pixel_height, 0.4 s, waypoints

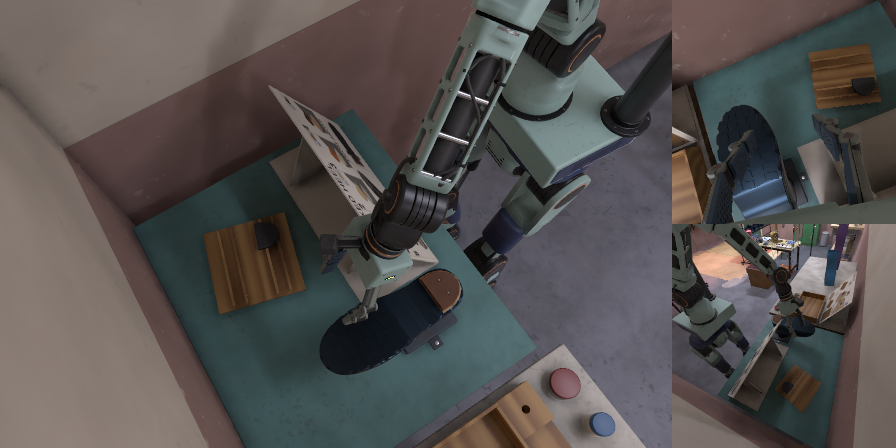R -17 897 259, -36 92 -15, -40 -1 92, 85. Base. Camera 1130, -3 92 39, 100 3 0

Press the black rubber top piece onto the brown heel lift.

R288256165503511491500 B500500500
